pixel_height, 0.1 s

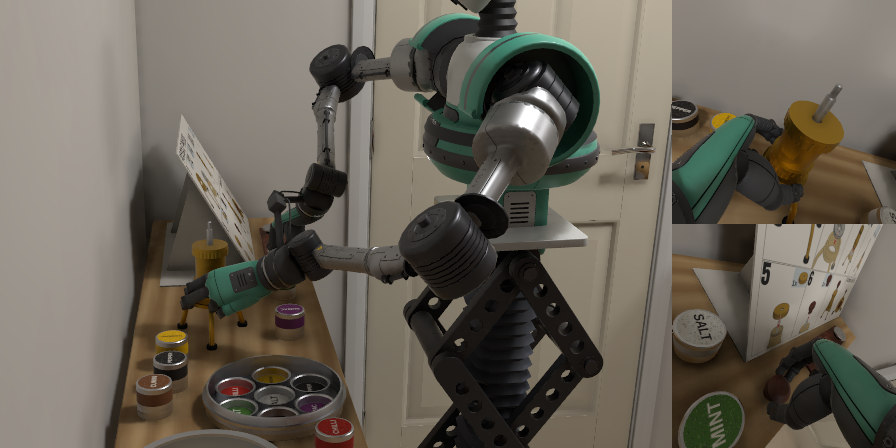R -88 602 1663, 0 100 0, -62 0 79, 34, tips 15 19 125, 24 69 126, 6 68 126, -10 40 66, -21 39 59. L -200 559 1396, -38 58 72, 87 -4 49, 58, tips 15 -12 124, 24 -83 126, 6 -88 125, -10 -43 56, -22 -41 51. Base. Camera 633, 0 30 96, 100 -2 0

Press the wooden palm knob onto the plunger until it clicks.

R286264032500499500482t501523494i499489497m500493496r500500498l500500499 L211293073500500500485t503468493i498515498m500517497r500500500l501500500 B500500500
